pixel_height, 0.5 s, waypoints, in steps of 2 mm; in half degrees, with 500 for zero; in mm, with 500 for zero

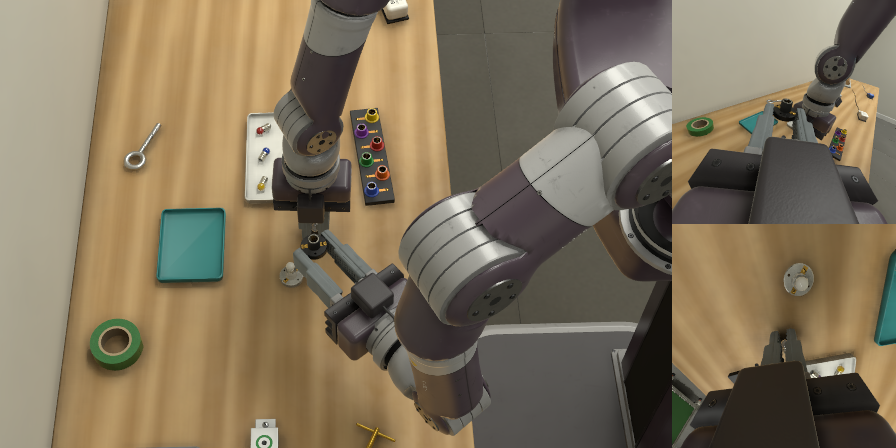R -48 1223 803, 0 100 0, -100 0 4, 10. L -38 1060 661, -62 1 78, 78 0 62, 28. Camera 2088, -1 83 55, 100 2 0

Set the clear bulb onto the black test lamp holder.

R311186502468537538498 L316253514500500500472
